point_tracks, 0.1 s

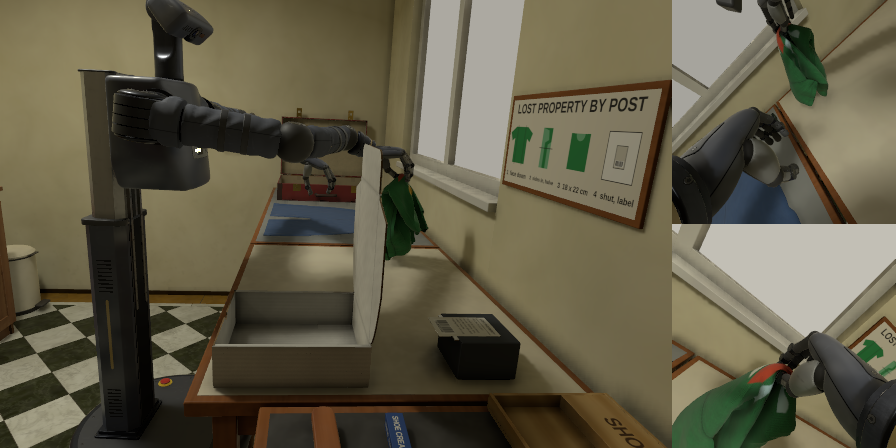R 206 -140 1348, 45 85 27, 88 -47 1, 1, tips 17 43 123, 22 59 125, 4 58 125, -13 52 122, -28 55 109. L -58 -115 1504, 9 97 22, -99 7 10, 46, tips 15 -16 124, 21 -78 125, 4 -78 125, -12 -78 122, -28 -80 110. Base. Camera 442, 5 -97 -23
0: (385.3, 142.8, 1.316)
1: (398.7, 179.4, 1.348)
2: (404.7, 176.2, 1.348)
3: (0.017, 0.043, 0.123)
4: (0.022, 0.059, 0.125)
5: (0.004, 0.058, 0.125)
6: (-0.013, 0.052, 0.122)
7: (-0.028, 0.055, 0.109)
10: (314.8, 154.6, 1.478)
11: (308.8, 190.4, 1.507)
12: (327.8, 188.8, 1.501)
13: (0.015, -0.016, 0.124)
14: (0.021, -0.078, 0.125)
15: (0.004, -0.078, 0.125)
16: (-0.012, -0.078, 0.122)
17: (-0.028, -0.080, 0.110)
base: (0.000, 0.000, 0.000)

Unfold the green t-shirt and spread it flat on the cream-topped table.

0: (385.4, 142.8, 1.315)
1: (398.9, 179.3, 1.347)
2: (404.6, 176.2, 1.347)
3: (0.018, 0.067, 0.110)
4: (0.020, 0.043, 0.119)
5: (0.004, 0.050, 0.122)
7: (-0.027, 0.054, 0.109)
10: (314.8, 154.6, 1.477)
11: (308.9, 190.4, 1.507)
12: (327.8, 188.9, 1.500)
